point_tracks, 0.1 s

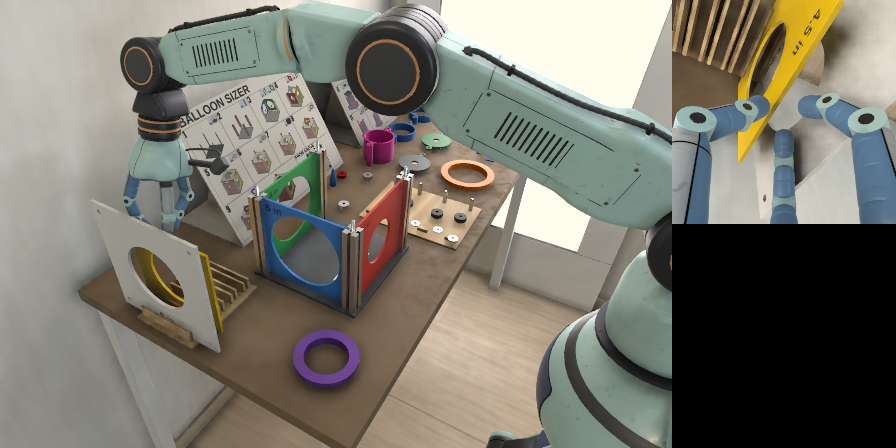R -279 4 795, -13 90 42, -51 30 -81, 28, tips 0 -22 147, 19 11 147, -19 11 147. Base. Camera 690, 0 -80 -60
0: (159.2, 153.8, 0.745)
1: (172.2, 221.3, 0.814)
2: (148.5, 230.4, 0.775)
3: (0.000, -0.022, 0.147)
4: (0.019, 0.011, 0.147)
5: (-0.019, 0.011, 0.147)
base: (0.000, 0.000, 0.000)

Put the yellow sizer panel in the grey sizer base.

0: (160.6, 163.9, 0.753)
1: (174.5, 228.7, 0.825)
2: (151.3, 238.7, 0.787)
3: (0.000, -0.022, 0.146)
